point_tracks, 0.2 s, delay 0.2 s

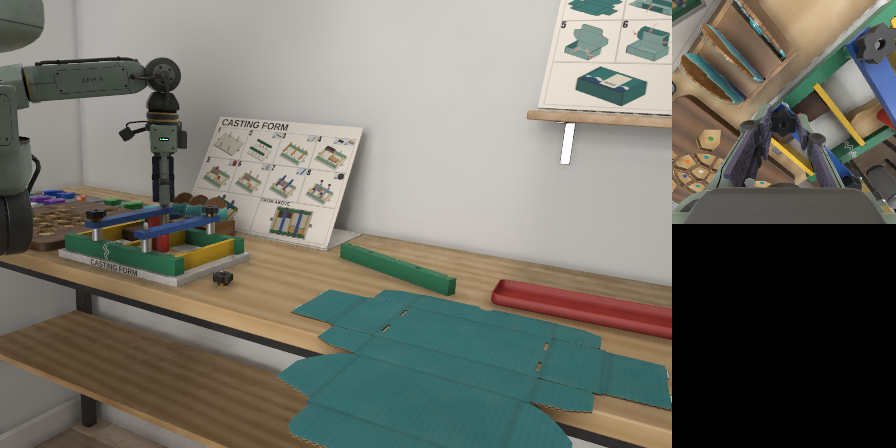R -364 -62 1170, -5 98 21, 33 22 -92, 31. Base. Camera 1173, 6 -97 -22
0: (162.1, 136.8, 1.144)
1: (162.5, 192.0, 1.194)
2: (163.7, 196.1, 1.147)
base: (0.000, 0.000, 0.000)

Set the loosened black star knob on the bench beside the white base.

0: (162.6, 136.3, 1.145)
1: (159.5, 193.0, 1.174)
2: (167.6, 193.9, 1.168)
